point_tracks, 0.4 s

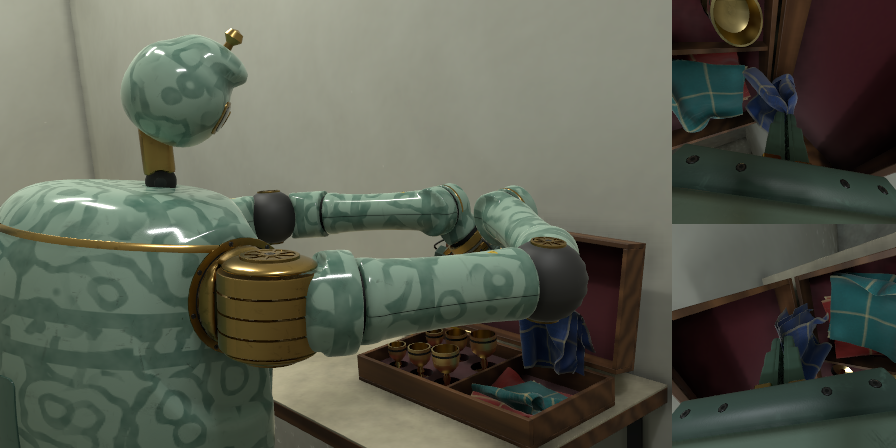R 356 131 1295, 53 69 49, -61 72 -34, 3. L 313 123 1347, 69 70 17, 63 -70 33, 2. Base. Camera 586, -8 -97 -21
0: (529.6, 255.1, 1.236)
1: (564.9, 300.6, 1.299)
2: (557.4, 311.5, 1.291)
10: (477.0, 247.1, 1.327)
11: (529.5, 293.1, 1.351)
12: (522.0, 303.0, 1.343)
base: (0.000, 0.000, 0.000)

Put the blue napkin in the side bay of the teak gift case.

0: (530.4, 267.5, 1.240)
1: (566.1, 311.4, 1.304)
2: (557.8, 323.6, 1.295)
10: (477.8, 258.9, 1.331)
11: (529.8, 305.0, 1.355)
12: (523.1, 313.9, 1.348)
